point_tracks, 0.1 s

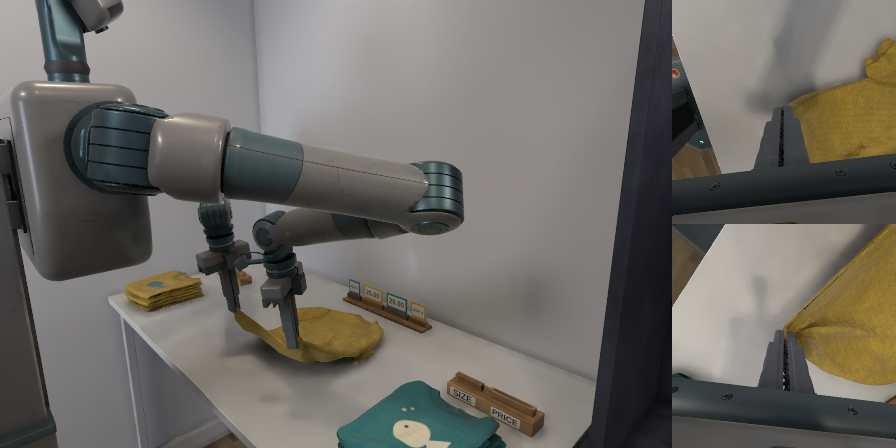R -94 259 950, 12 95 30, 25 -32 91, 3. L -270 218 1144, 11 95 30, 74 -28 61, 2. Base. Camera 582, -2 -97 -22
0: (284.2, 291.5, 0.914)
1: (290.7, 343.5, 0.939)
2: (294.2, 337.6, 0.960)
10: (224.7, 263.5, 1.107)
11: (236.7, 303.4, 1.151)
12: (229.3, 306.7, 1.137)
base: (0.000, 0.000, 0.000)

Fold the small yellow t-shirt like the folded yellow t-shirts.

0: (276.0, 304.6, 0.900)
1: (284.4, 356.2, 0.928)
2: (287.2, 350.4, 0.947)
10: (217.0, 273.9, 1.093)
11: (230.4, 313.3, 1.139)
12: (222.6, 317.1, 1.125)
